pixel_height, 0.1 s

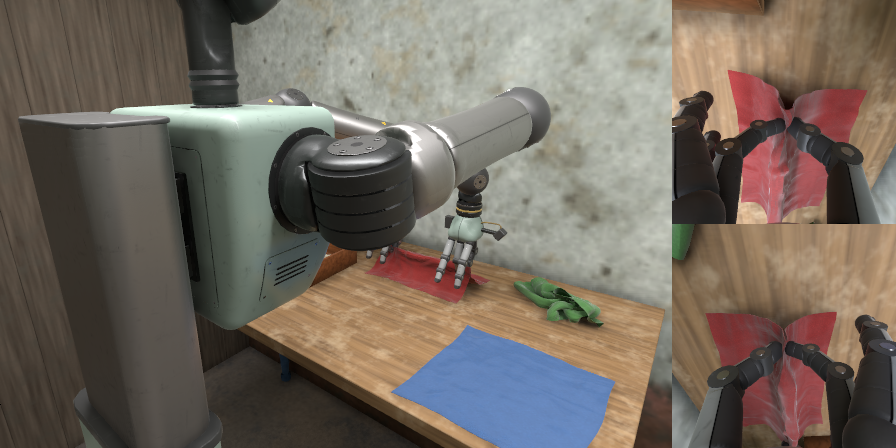R 313 454 968, 0 100 1, -67 1 -74, 0, tips 0 -9 143, 23 78 145, 0 8 144, -23 90 140. L 152 452 1117, -3 100 5, 67 -2 74, 0, tips 0 12 143, 23 -78 145, 0 -5 143, -23 -78 145. Base. Camera 520, -1 32 95, 100 2 0

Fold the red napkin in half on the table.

R463267070500499500500t500516492i500500500m500475486r500500500 L391245072t500483491i500500500m500522488r500500500 B500500500
